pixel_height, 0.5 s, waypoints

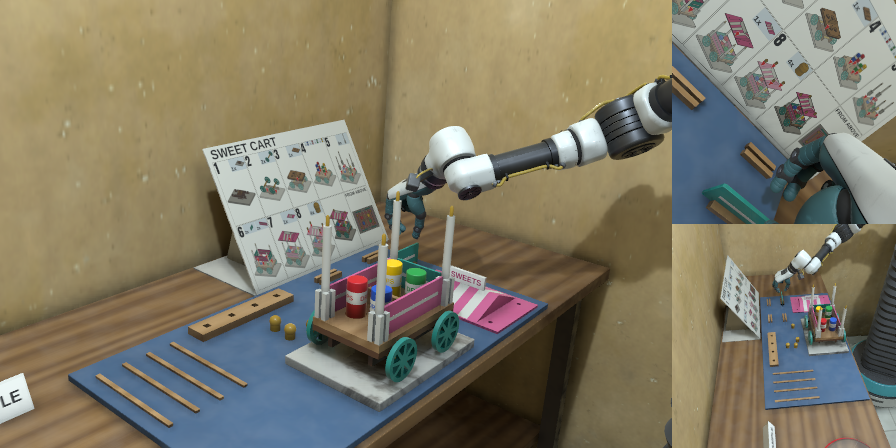R 165 516 1391, 14 98 17, -76 0 65, 24, tips 15 27 124, 24 66 125, 7 67 125, -10 40 66, -22 39 59. Base. Camera 617, 1 34 94, 100 -3 0

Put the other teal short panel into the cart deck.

R406247061500500500491t500505500i500496500m500494500r500500500l500500500
